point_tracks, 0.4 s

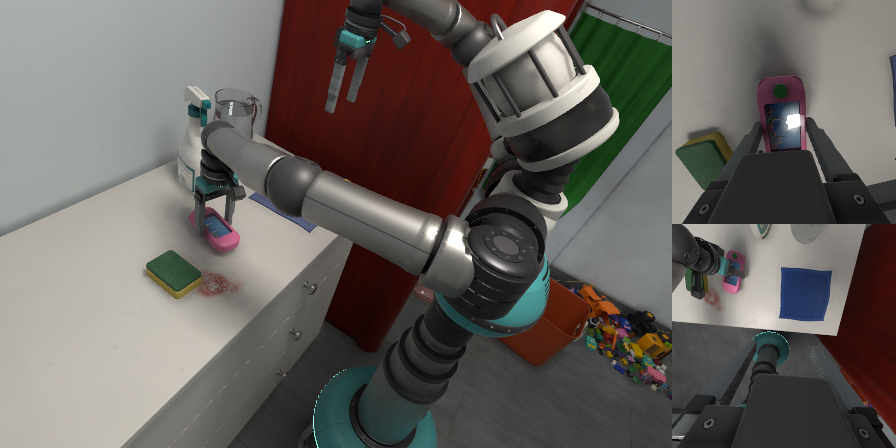R 12 -256 845, -24 74 63, 50 -46 73, 80. L -278 4 934, -23 74 63, 68 -34 65, 61. Camera 694, 24 -74 -63
0: (356.7, 40.5, 0.770)
1: (328.4, 105.7, 0.809)
2: (352.0, 94.0, 0.882)
10: (216.1, 182.5, 0.859)
11: (228.7, 218.8, 0.961)
12: (197.5, 230.8, 0.908)

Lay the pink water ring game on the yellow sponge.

0: (356.8, 40.7, 0.770)
1: (328.5, 105.8, 0.809)
2: (352.1, 94.2, 0.882)
10: (200.1, 177.0, 0.778)
11: (213.0, 217.0, 0.879)
12: (183.0, 230.5, 0.829)
